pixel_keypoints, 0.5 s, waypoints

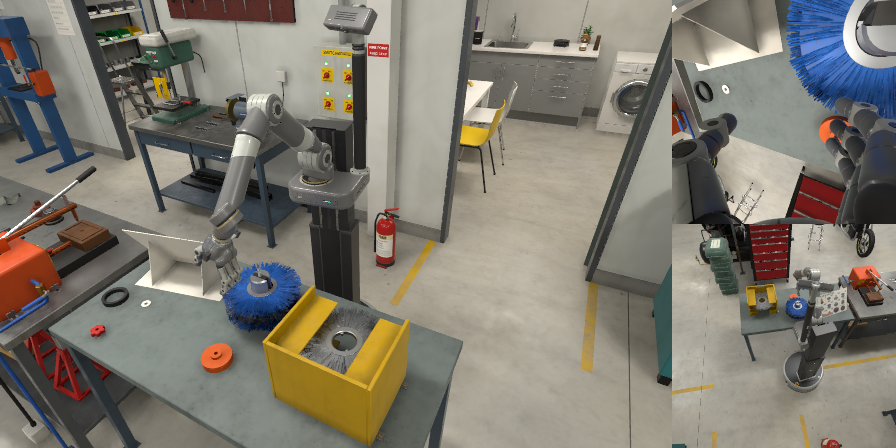R -429 173 1475, -32 70 64, 81 56 -20, 121, tips 0 -73 176, 30 71 178, 0 71 178, -30 72 178. Base. Camera 1192, -4 -83 -55

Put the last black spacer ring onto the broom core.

R333555557326576564350606538t500500500i500500500m500500500r500500500 B500500500
